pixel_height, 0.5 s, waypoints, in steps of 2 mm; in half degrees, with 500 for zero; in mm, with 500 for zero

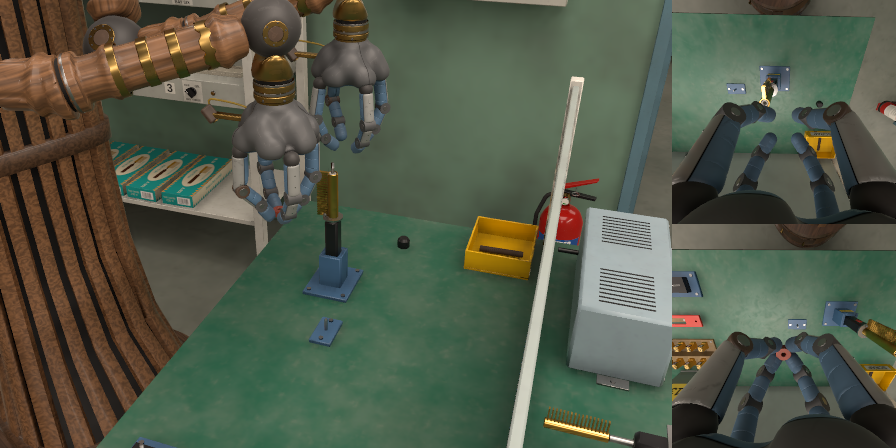R -91 519 939, -1 100 0, 90 0 43, 14, tips 0 -17 177, 17 0 178, 0 17 178, -17 0 178. L 21 489 1150, -1 100 0, -44 0 90, 39, tips 0 29 179, 30 0 179, 0 -29 179, -30 0 179. Camera 1550, 0 50 86, 100 1 0

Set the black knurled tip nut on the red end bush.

R323151531500499499486t498518489i474501483m499477486r528497481 L394171476500500499501t500500500i499500500m500499500r499500500
